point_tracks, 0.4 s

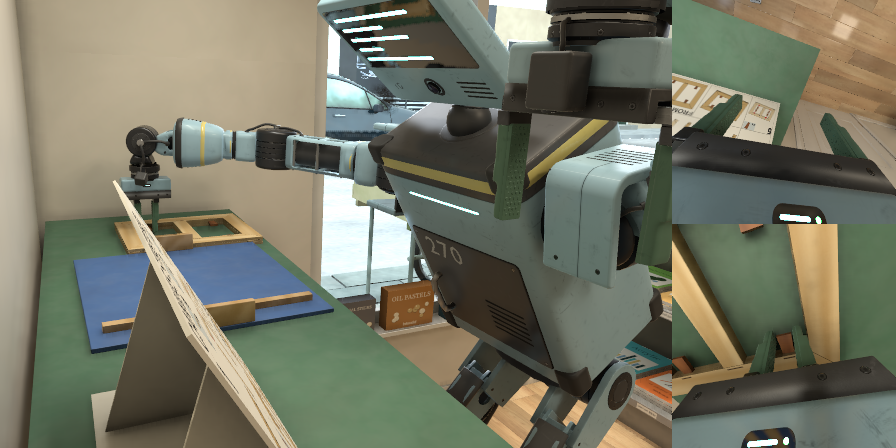R -458 7 1373, -4 97 24, -90 7 -43, 25. L 167 -2 399, -4 97 25, 49 24 -84, 110. Base. Camera 388, 4 -97 -25
0: (144.1, 177.1, 1.344)
1: (155.8, 225.4, 1.383)
2: (136.6, 226.8, 1.364)
10: (597.4, 42.4, 0.369)
11: (661.1, 245.6, 0.345)
12: (502.7, 201.5, 0.453)
base: (0.000, 0.000, 0.000)

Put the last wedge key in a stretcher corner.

0: (144.0, 175.0, 1.343)
1: (157.8, 223.2, 1.384)
2: (134.4, 224.9, 1.360)
10: (597.3, 42.3, 0.369)
11: (660.9, 245.6, 0.345)
12: (502.6, 201.5, 0.454)
